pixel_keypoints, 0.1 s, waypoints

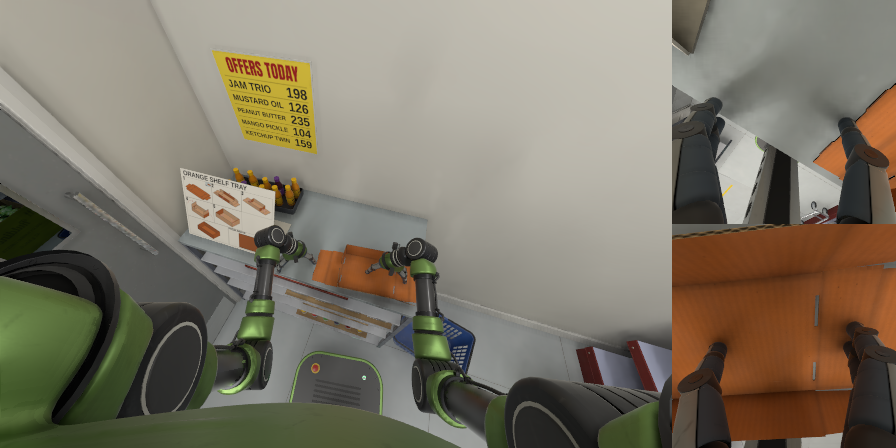R 201 204 896, 1 57 82, 98 17 -13, 126, tips 0 -74 146, 12 74 146, -12 75 147. L -160 167 916, -7 59 81, 97 -14 19, 126, tips 0 72 147, 12 -74 147, -12 -75 146. Base. Camera 863, 0 -58 -81

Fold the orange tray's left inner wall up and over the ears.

R554557509532572507565581507t500504502i500495503m500495502 L460539504480557503444565502t500504498m500500500 B500500500
